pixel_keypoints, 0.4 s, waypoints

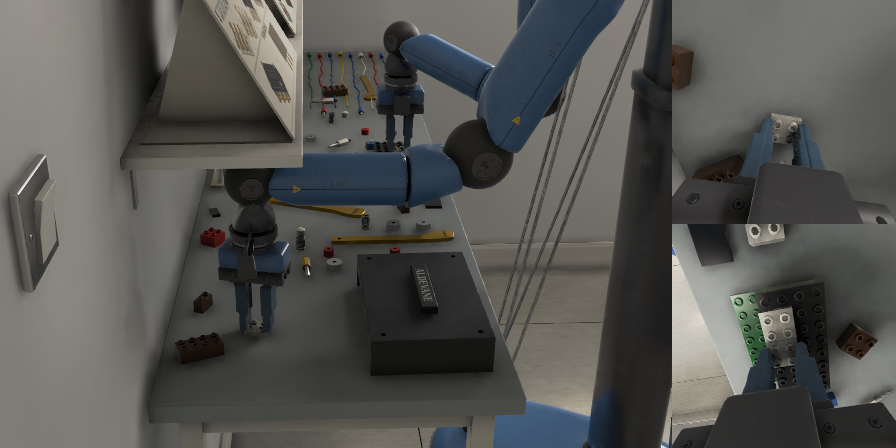R 133 -170 1960, 0 91 42, -100 2 -5, 24. L -117 142 1368, 0 91 41, 98 8 -19, 24. Base. Camera 1505, -1 -91 -42

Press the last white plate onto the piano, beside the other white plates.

R563298500575379500547379500 L432485538433606508411602506 B500500500
